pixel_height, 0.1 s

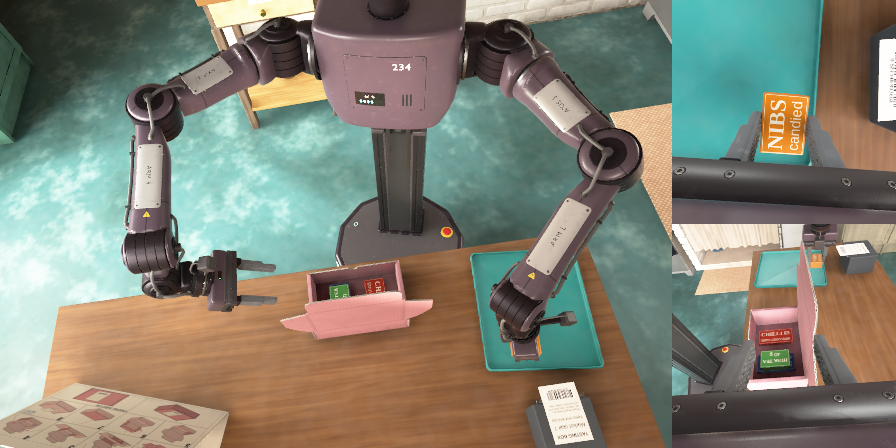R -249 906 359, 84 53 9, 10 0 -99, 59. L 284 1130 279, 26 97 -1, -4 0 -100, 44. Base. Camera 1207, -11 88 47, 99 12 0

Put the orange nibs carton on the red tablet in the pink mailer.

R269283301500500500500 L516329096499520499498 B500500500
